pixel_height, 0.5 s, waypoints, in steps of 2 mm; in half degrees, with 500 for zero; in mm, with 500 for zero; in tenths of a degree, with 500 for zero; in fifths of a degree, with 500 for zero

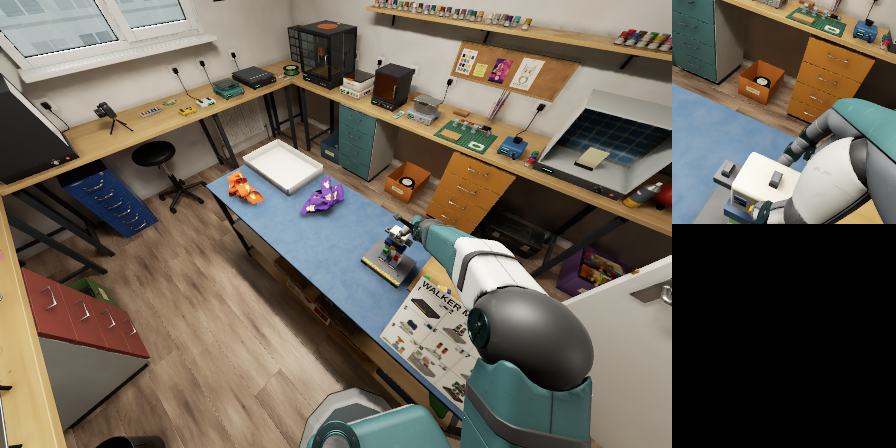R 237 661 480, -37 90 23, 67 9 74, 22, tips 15 21 124, 15 72 126, 7 45 63. Base. Head 77 52. Camera 1688, 0 79 62, 100 0 0

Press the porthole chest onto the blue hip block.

R400233510500500500485t500507499i501491498m500500500 B500500500 E500500
